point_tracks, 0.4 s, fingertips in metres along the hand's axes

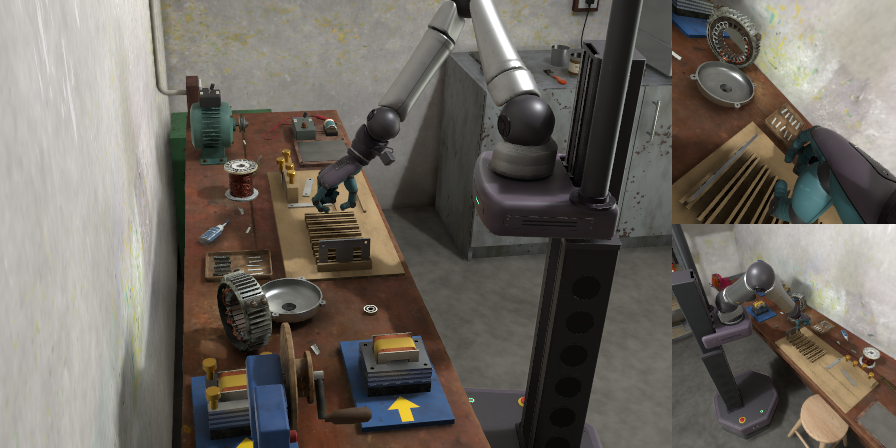R -4 -28 1930, -5 87 49, -94 12 -31, 14, tips 17 27 106, 17 67 108, 6 43 74, -10 40 66, -21 39 59. Base. Camera 994, 2 -89 -46
0: (335.9, 165.0, 1.871)
1: (340.3, 210.3, 1.936)
2: (326.7, 212.0, 1.925)
3 thumb: (0.017, 0.027, 0.106)
4 index: (0.017, 0.067, 0.108)
5 middle: (0.006, 0.043, 0.074)
6 ring: (-0.010, 0.040, 0.066)
7 little: (-0.021, 0.039, 0.059)
base: (0.000, 0.000, 0.000)

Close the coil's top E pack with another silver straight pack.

0: (326.8, 150.0, 1.951)
1: (331.9, 195.7, 2.007)
2: (318.3, 193.9, 2.013)
3 thumb: (0.017, 0.026, 0.106)
5 middle: (0.006, 0.044, 0.075)
7 little: (-0.022, 0.039, 0.059)
